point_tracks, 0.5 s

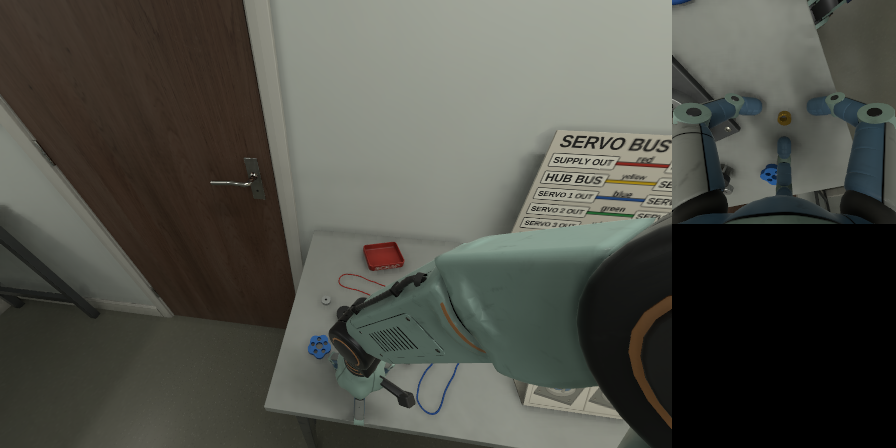R 51 342 551, 5 74 68, -91 31 -26, 55, tips 0 -35 137, 31 18 136, -31 18 136. Base. Camera 626, 0 -75 -66
0: (359.9, 363.9, 0.470)
1: (374.8, 376.7, 0.561)
2: (343.1, 393.4, 0.541)
3: (0.000, -0.035, 0.137)
4: (0.031, 0.018, 0.136)
5: (-0.031, 0.018, 0.136)
base: (0.000, 0.000, 0.000)

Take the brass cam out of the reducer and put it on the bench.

0: (360.9, 354.9, 0.447)
1: (378.4, 368.8, 0.539)
2: (342.1, 388.2, 0.517)
3: (0.000, -0.035, 0.136)
4: (0.033, 0.019, 0.138)
5: (-0.036, 0.021, 0.139)
